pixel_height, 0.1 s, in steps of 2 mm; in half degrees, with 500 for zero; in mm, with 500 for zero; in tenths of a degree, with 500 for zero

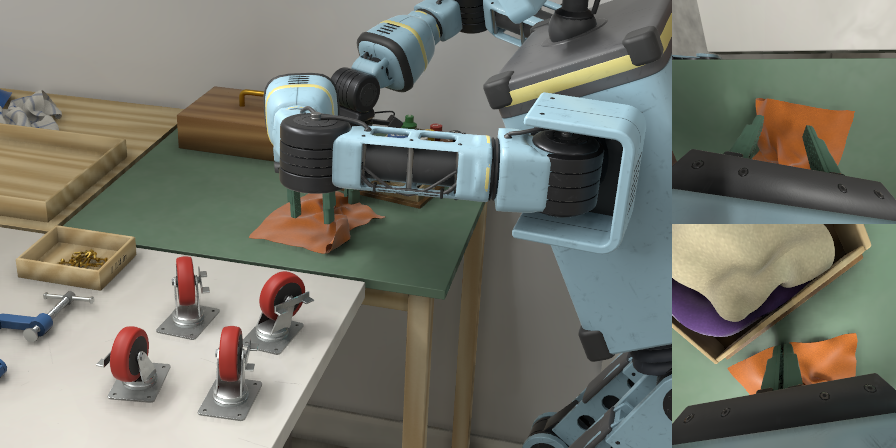R 36 874 1895, 0 100 0, 61 0 -79, 2. L -34 826 1720, 6 100 -4, -87 7 50, 55. Base. Camera 1748, 0 44 90, 100 -1 0

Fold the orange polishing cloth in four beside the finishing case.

R351196436500500500498 L306219455502489505500 B500500500
